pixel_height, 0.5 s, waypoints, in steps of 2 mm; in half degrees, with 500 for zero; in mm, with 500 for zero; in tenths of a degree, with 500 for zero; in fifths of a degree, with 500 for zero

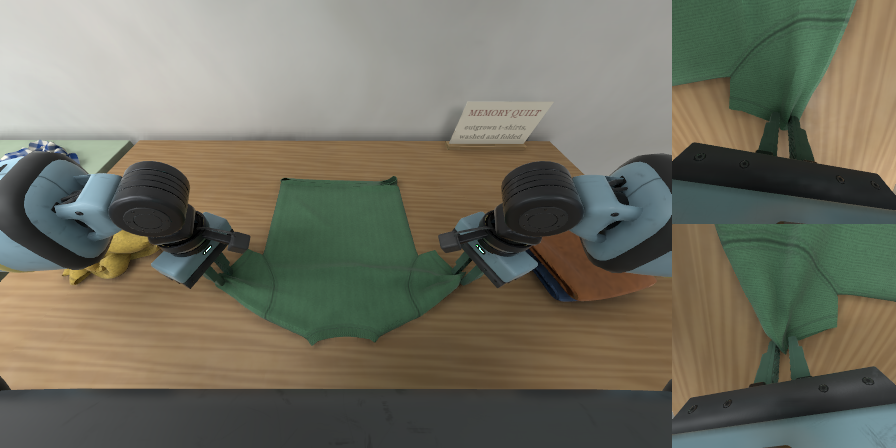R 250 407 194, 1 100 0, -37 0 93, 14. L -223 406 193, 0 100 0, -38 0 -92, 14. Base. Head 0 52. Camera 1225, 0 79 62, 100 0 0

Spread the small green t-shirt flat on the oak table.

R462273409 L222274408 E501500
